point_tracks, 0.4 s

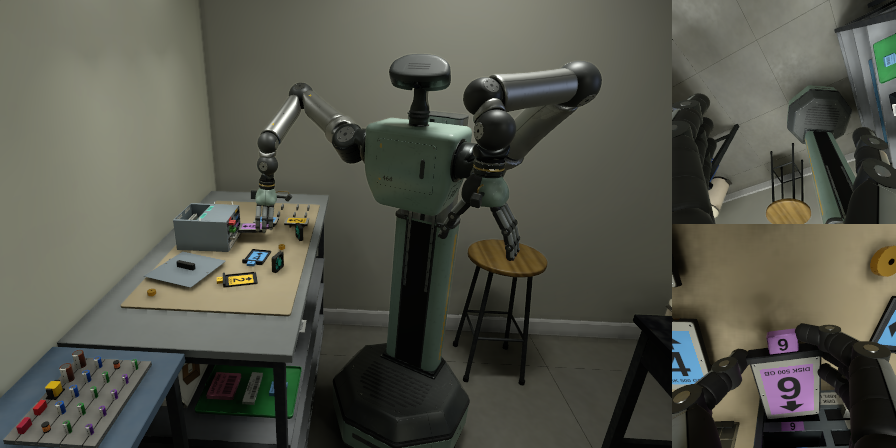R -269 2 1682, -9 93 35, 4 35 -93, 65, tips 0 -41 144, 23 19 144, 0 42 147, -23 40 147. L 301 35 937, -2 92 39, -84 -23 50, 126, tips 0 76 145, 23 -74 147, 0 -74 147, -23 -74 147. Base. Camera 718, 2 -92 -39
0: (265.5, 193.4, 1.640)
1: (265.7, 219.6, 1.722)
2: (263.3, 227.5, 1.642)
3: (0.000, -0.041, 0.144)
4: (0.023, 0.019, 0.144)
5: (0.000, 0.042, 0.147)
6: (-0.023, 0.040, 0.147)
10: (484.9, 185.5, 0.890)
11: (443.6, 231.3, 0.973)
12: (512.1, 248.1, 0.900)
13: (0.000, 0.076, 0.145)
14: (0.023, -0.074, 0.147)
15: (0.000, -0.074, 0.147)
16: (-0.023, -0.074, 0.147)
base: (0.000, 0.000, 0.000)

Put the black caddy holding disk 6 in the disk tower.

0: (262.6, 193.1, 1.641)
1: (263.0, 220.1, 1.715)
2: (260.1, 226.5, 1.649)
3: (0.000, -0.006, 0.135)
4: (0.023, 0.010, 0.142)
5: (0.000, 0.014, 0.142)
6: (-0.023, 0.016, 0.143)
10: (484.9, 185.5, 0.890)
11: (443.7, 231.3, 0.973)
12: (512.2, 248.1, 0.900)
